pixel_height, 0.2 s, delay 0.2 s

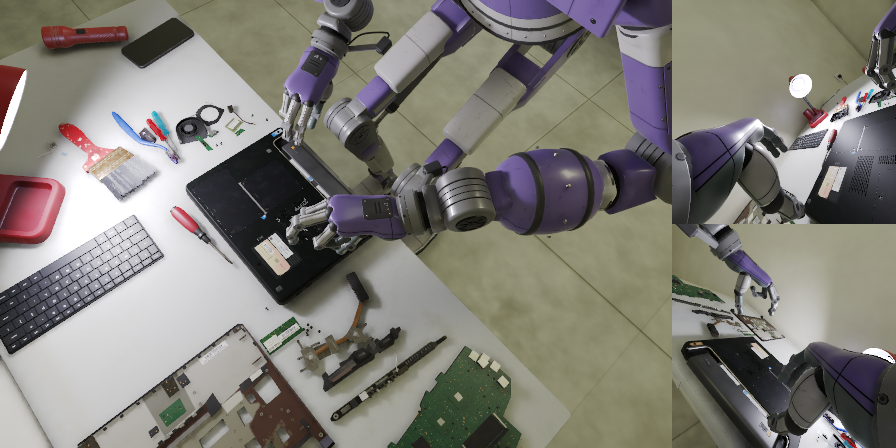R -6 693 544, -17 95 -28, -47 -32 -82, 45, tips 15 17 124, 24 77 126, 6 77 125, -10 41 66. L 25 656 307, -51 85 -15, 86 51 -1, 71, tips 15 -4 125, 24 -89 126, 7 -90 125, -10 -40 66. Base. Camera 788, 7 89 45, 100 -8 0

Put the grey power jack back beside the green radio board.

R293119101506488495501t500500500i500501500m500500500r500500500 L339249149514486514499t500500500m500500500r500500500 B500500500
